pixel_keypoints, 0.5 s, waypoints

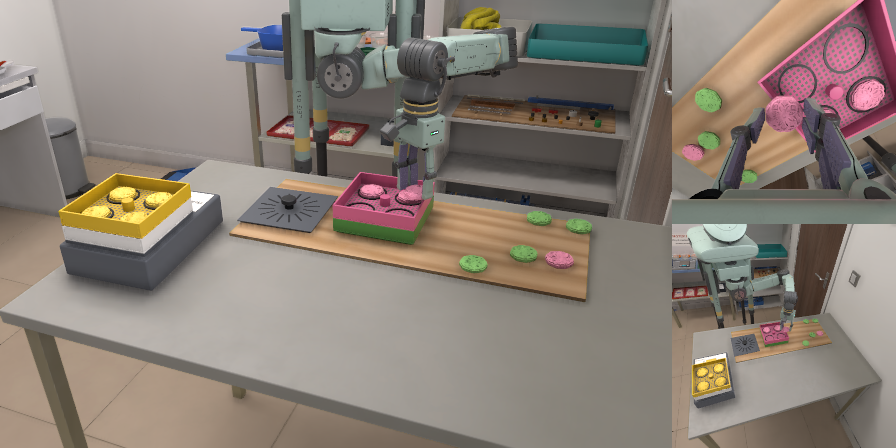R 160 -78 1229, 3 87 49, -54 -40 74, 49. Base. Camera 656, -2 -87 -49

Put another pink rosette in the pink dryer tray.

R564364510570459510555441509 B500500500
